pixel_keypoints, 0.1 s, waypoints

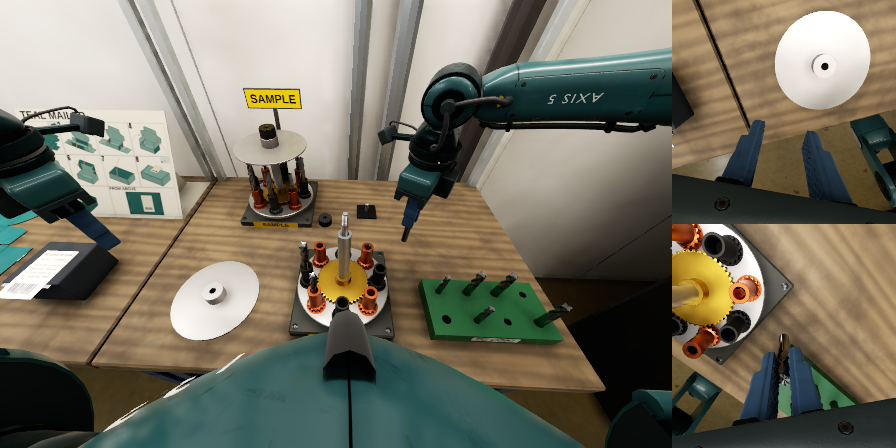R 141 -11 424, 1 69 72, 59 -59 56, 11. L -359 16 341, 0 69 72, 85 38 -37, 36. Base. Camera 488, 0 -69 -72

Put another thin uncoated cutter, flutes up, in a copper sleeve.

R531389485522483495527474481 L186412503274526503257503503 B500500500
